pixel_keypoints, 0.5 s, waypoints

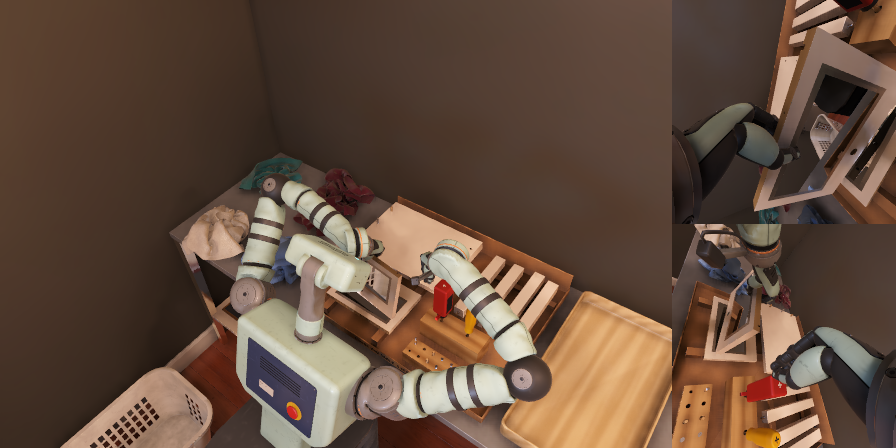R 238 143 1363, 9 72 69, -16 -67 72, 0, tips 11 35 103, 19 41 105, 3 43 105. L 92 101 1537, -23 46 86, -81 39 -43, 10, tips 14 -27 104, 18 -50 105, 3 -50 104. Base. Camera 1373, -9 -72 -69

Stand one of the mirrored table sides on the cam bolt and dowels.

R592533501592585501589577501t501502500i500499499m500500500 L547462501539486512546485503t502475489i498517493m500508497 B500500500
